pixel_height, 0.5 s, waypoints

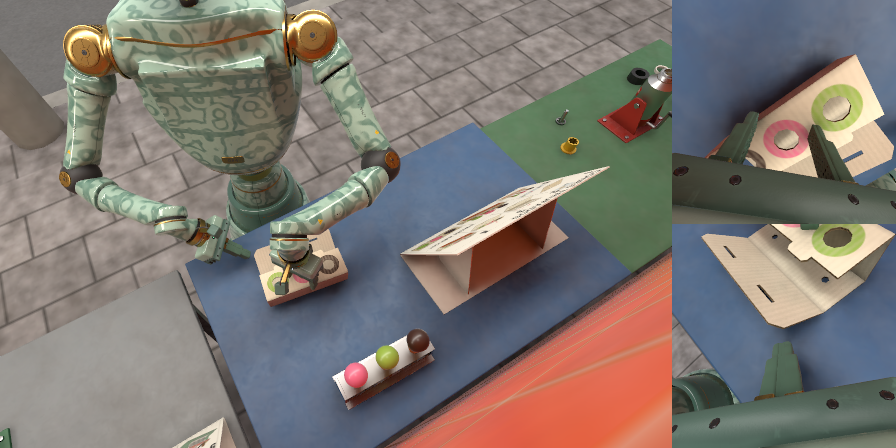R -275 946 473, 68 73 -7, -10 0 -99, 0. L -116 907 384, 1 100 -2, -88 1 48, 58. Base. Camera 980, -3 86 51, 100 3 0

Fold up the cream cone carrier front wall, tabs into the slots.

R255246052500506501500 L301278066501500501499 B500500500
